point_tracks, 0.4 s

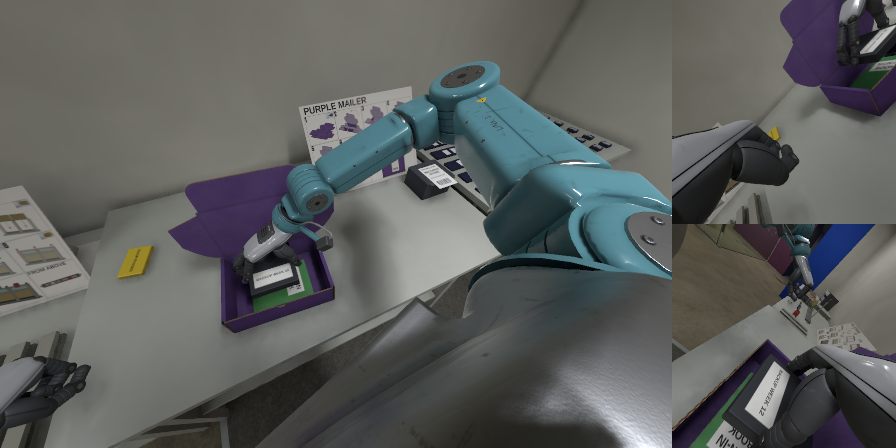R -145 103 503, -3 65 76, -94 23 -24, 96, tips 15 -13 123, 21 105 124, 4 101 126. L -409 254 350, -3 53 85, 25 82 -51, 0, tips 34 -64 102, 21 -42 64, 5 -40 64. Base. Head -39 50. Camera 560, 0 -64 -77
0: (258.3, 236.3, 0.412)
1: (295.9, 261.7, 0.517)
2: (243.6, 276.3, 0.489)
3: (0.015, -0.013, 0.123)
4: (0.021, 0.105, 0.124)
5: (0.004, 0.101, 0.126)
10: (-30.4, 394.2, 0.249)
11: (71.0, 393.2, 0.345)
12: (75.5, 377.9, 0.355)
13: (0.034, -0.064, 0.102)
14: (0.021, -0.042, 0.064)
15: (0.005, -0.040, 0.064)
base: (0.000, 0.000, 0.000)
head: (-0.678, 0.872)

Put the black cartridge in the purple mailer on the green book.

0: (260.6, 238.4, 0.428)
1: (294.7, 263.3, 0.531)
2: (248.3, 276.1, 0.506)
3: (0.015, 0.018, 0.127)
4: (0.020, 0.086, 0.128)
5: (0.004, 0.091, 0.126)
10: (-30.8, 394.5, 0.248)
11: (70.8, 393.4, 0.345)
12: (75.3, 378.1, 0.355)
13: (0.034, -0.065, 0.102)
head: (-0.676, 0.872)
